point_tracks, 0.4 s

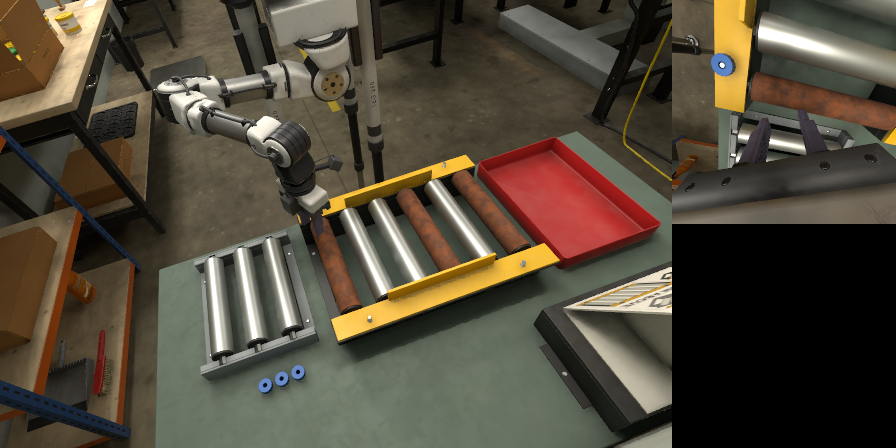R -54 0 822, 14 64 76, 69 49 -54, 38. Base. Camera 768, -15 -63 -76
0: (299.4, 184.8, 0.731)
1: (302.8, 217.0, 0.837)
2: (319.7, 229.5, 0.806)
base: (0.000, 0.000, 0.000)

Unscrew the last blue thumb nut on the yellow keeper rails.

0: (308.1, 156.3, 0.784)
1: (318.0, 186.7, 0.894)
2: (319.1, 203.9, 0.857)
